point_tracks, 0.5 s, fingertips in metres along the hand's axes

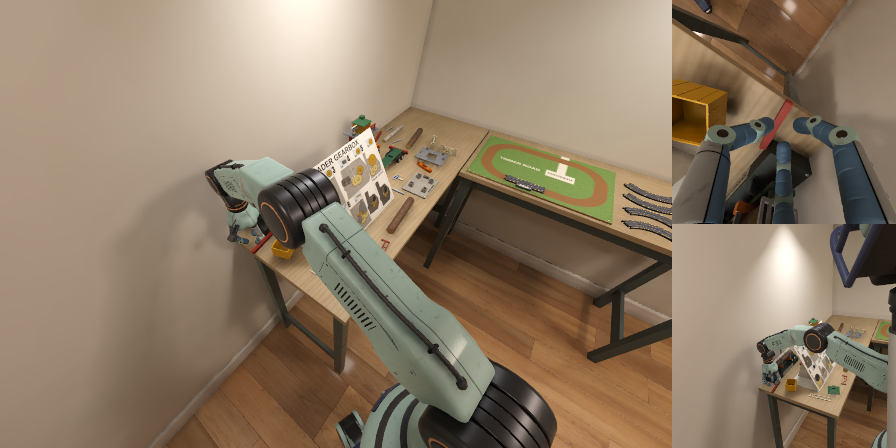R -277 45 842, 2 65 76, -84 -40 36, 26, tips 0 -22 147, 18 10 147, -18 10 146. Base. Camera 719, 0 -67 -74
0: (240.2, 212.0, 0.750)
1: (256.3, 239.7, 0.833)
2: (246.2, 233.9, 0.850)
3 thumb: (0.000, -0.022, 0.147)
4 index: (0.018, 0.010, 0.147)
5 middle: (-0.018, 0.010, 0.146)
base: (0.000, 0.000, 0.000)

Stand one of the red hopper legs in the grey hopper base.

0: (243.1, 221.1, 0.782)
1: (259.4, 246.8, 0.864)
2: (248.1, 240.7, 0.882)
3 thumb: (0.000, -0.024, 0.147)
4 index: (0.021, 0.012, 0.147)
5 middle: (-0.021, 0.012, 0.147)
